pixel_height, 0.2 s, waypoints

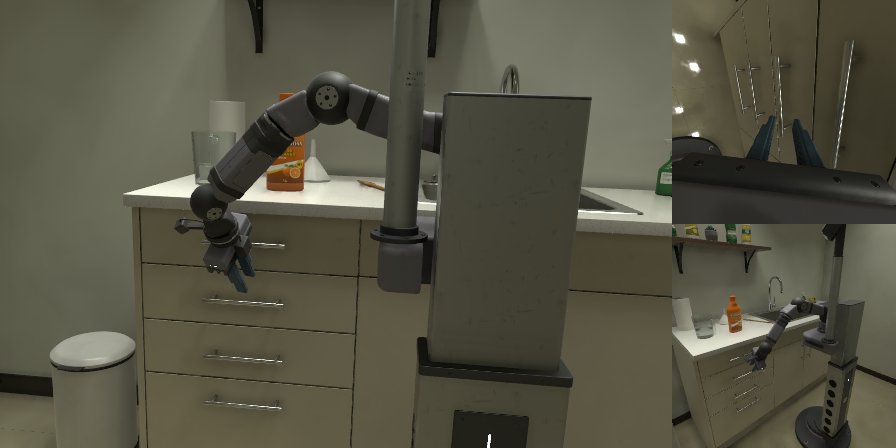R -194 379 1230, 15 75 64, 27 -66 70, 32. Camera 492, 1 19 98, 100 -4 0

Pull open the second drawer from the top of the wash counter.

R238293072508480491500
